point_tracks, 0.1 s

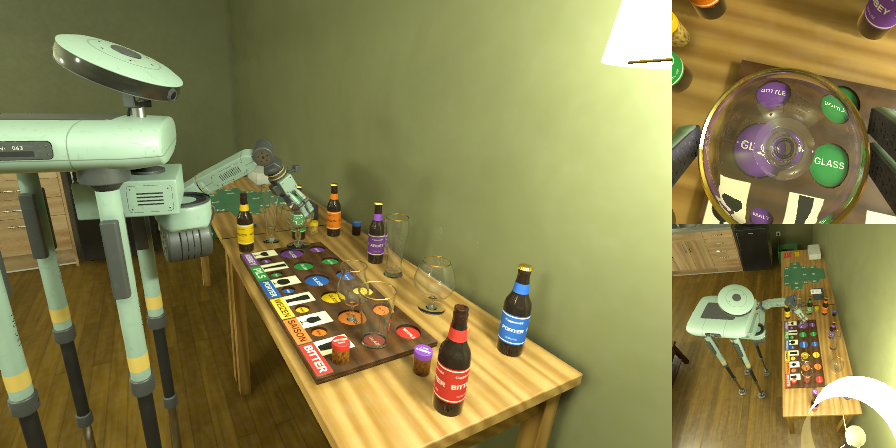R -133 -56 1382, 40 71 58, 61 27 -74, 112. Base. Camera 602, 2 -95 -33
0: (281.7, 181.5, 1.312)
1: (288.2, 203.1, 1.431)
2: (308.1, 211.8, 1.333)
base: (0.000, 0.000, 0.000)

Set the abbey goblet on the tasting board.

0: (277.2, 186.0, 1.340)
1: (283.4, 207.1, 1.455)
2: (302.4, 215.0, 1.368)
